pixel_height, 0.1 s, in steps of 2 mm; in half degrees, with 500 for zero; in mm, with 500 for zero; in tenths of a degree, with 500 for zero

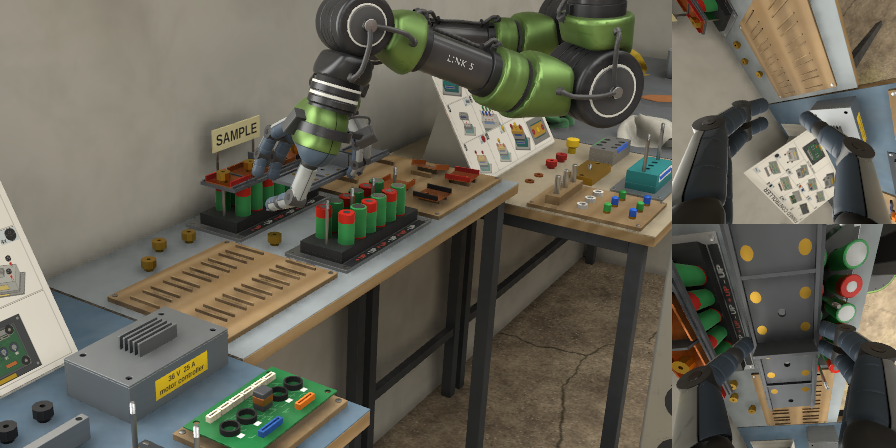R 5 492 1532, 0 100 0, 83 0 -56, 68, tips 0 -42 145, 12 44 146, -12 43 147. L -73 401 1152, -50 77 40, 21 56 -80, 34, tips 0 26 146, 12 -25 147, -12 -25 147. Base. Camera 1463, 1 37 93, 100 -2 0

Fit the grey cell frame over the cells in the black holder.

R338164485500500500485t500520496i500482498m500482498 L271184531500500500499i500500500m500500500 B500500500
